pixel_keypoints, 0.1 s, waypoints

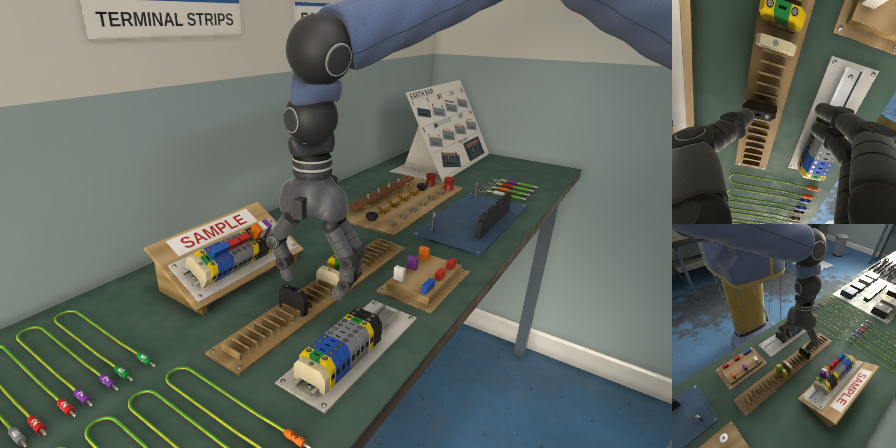R -35 87 764, 0 91 41, 91 17 -38, 79, tips 0 -52 177, 15 50 178, -15 50 180. Camera 473, 1 -91 -41

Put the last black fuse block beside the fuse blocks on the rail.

R457473521435561518483580522t500499500i500500500m500500498
